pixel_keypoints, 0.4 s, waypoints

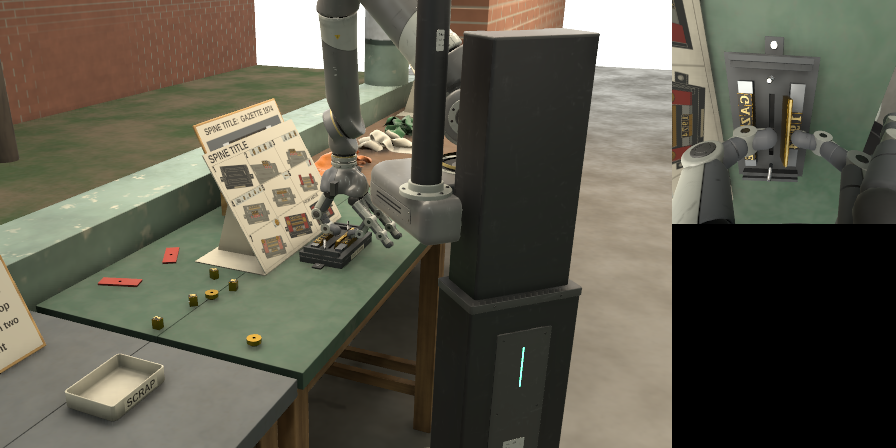R 19 28 1694, 0 94 35, 91 14 -38, 17, tips 0 -21 158, 30 125 157, 0 19 160, -30 125 157. Base. Camera 1462, 0 -94 -35

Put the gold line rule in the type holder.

R507445500502515499512516501t500505500i500501500m500493500r500500500 B500500500
